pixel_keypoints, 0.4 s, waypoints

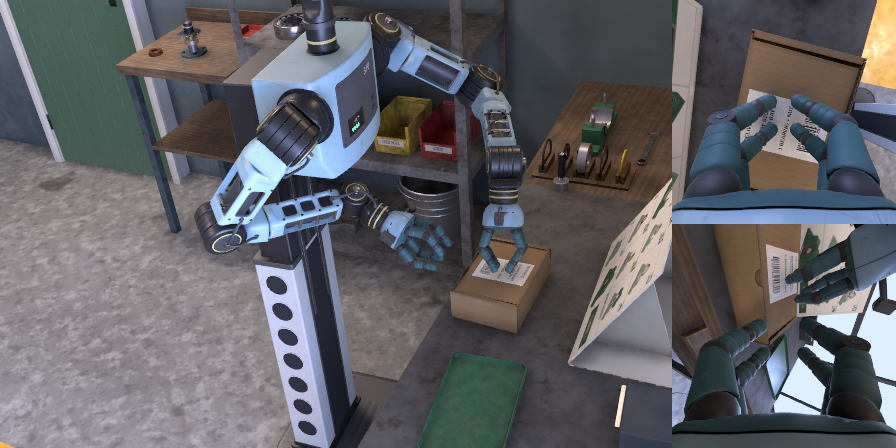R 221 64 1731, 83 53 -19, 25 -66 -71, 32, tips 18 -24 131, 19 24 131, -19 24 131, -19 -24 131. L 355 86 1714, 2 98 17, -95 -3 32, 14, tips 18 15 131, 19 -15 131, -19 -15 131, -19 15 131. Base. Camera 1160, -13 -82 -55

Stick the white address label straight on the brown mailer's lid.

R541506484584563484593536481t500500500i500500500m500501501r500500500 L664480503656562502669562503t500500500i500501500m500499501r500500500 B499500500
